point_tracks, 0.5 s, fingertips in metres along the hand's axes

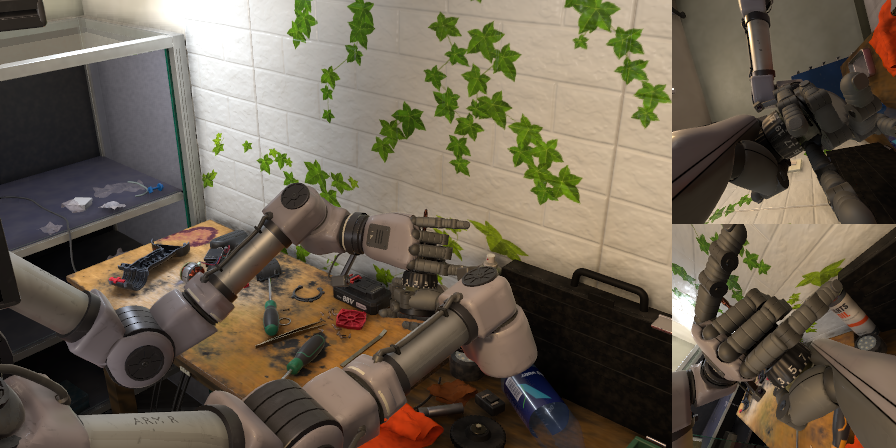R 72 108 1068, -91 -5 41, 41 -12 90, 0, tips 28 57 106, 26 108 122, 5 31 94, -11 54 122, -40 102 103. L 177 53 1058, 97 13 20, -19 -9 98, 0, tips 28 -67 96, 25 -92 126, 5 -33 96, -10 -27 88, -40 -102 103. Base. Camera 1462, -3 -90 -43
0: (462.9, 303.9, 1.020)
1: (380.9, 297.5, 1.059)
2: (385.6, 294.7, 1.077)
3 thumb: (0.028, 0.057, 0.106)
4 index: (0.026, 0.108, 0.122)
5 middle: (0.005, 0.031, 0.094)
6 ring: (-0.011, 0.054, 0.122)
7 little: (-0.040, 0.102, 0.103)
10: (377.1, 249.1, 1.034)
11: (453.1, 257.8, 1.068)
12: (457.9, 259.7, 1.048)
13 thumb: (0.028, -0.067, 0.096)
14 index: (0.025, -0.092, 0.126)
15 middle: (0.005, -0.033, 0.096)
16 ring: (-0.010, -0.027, 0.088)
17 little: (-0.040, -0.102, 0.103)
base: (0.000, 0.000, 0.000)

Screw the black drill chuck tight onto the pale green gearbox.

0: (461.7, 302.7, 1.021)
1: (379.6, 296.4, 1.060)
2: (384.3, 293.4, 1.078)
3 thumb: (0.028, 0.065, 0.100)
5 middle: (0.005, 0.028, 0.088)
7 little: (-0.040, 0.102, 0.104)
10: (377.3, 248.3, 1.047)
11: (457.9, 258.4, 1.058)
12: (460.2, 259.8, 1.038)
13 thumb: (0.029, -0.087, 0.068)
14 index: (0.025, -0.093, 0.126)
15 middle: (0.005, -0.028, 0.091)
16 ring: (-0.010, -0.022, 0.083)
17 little: (-0.039, -0.102, 0.103)
